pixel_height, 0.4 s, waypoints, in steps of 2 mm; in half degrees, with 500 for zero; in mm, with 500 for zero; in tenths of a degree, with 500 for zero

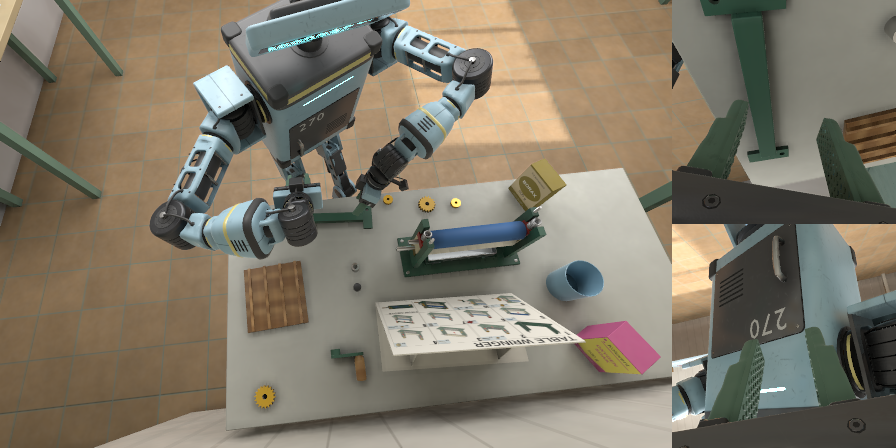R -113 753 431, -10 55 83, -99 -1 -11, 33. L 53 937 445, -36 92 -15, -21 -24 -95, 53. Base. Camera 1962, -2 93 38, 100 2 0

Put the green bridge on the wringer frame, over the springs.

R297178604500500500500 L326212462530474513500 B500500500
